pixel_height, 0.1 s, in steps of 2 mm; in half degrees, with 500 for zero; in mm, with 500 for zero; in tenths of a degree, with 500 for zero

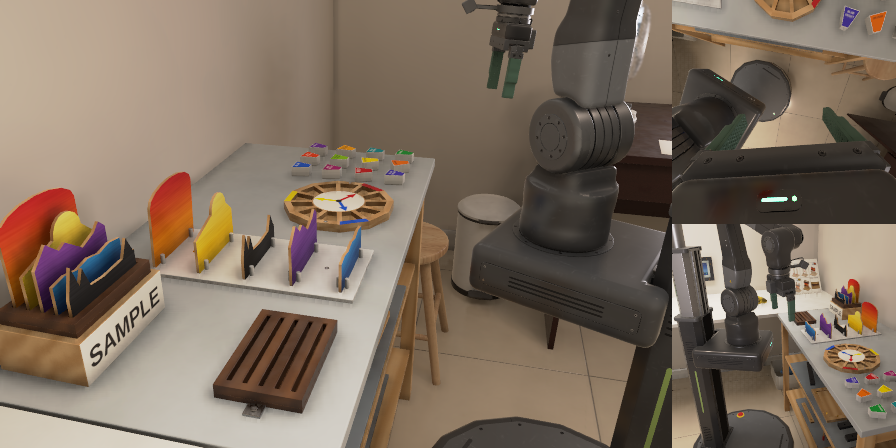R 324 274 1202, -10 99 -8, 0 8 100, 110. Base. Camera 1344, 0 43 90, 100 0 0

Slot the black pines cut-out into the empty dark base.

R475090534499487503460 B500500500
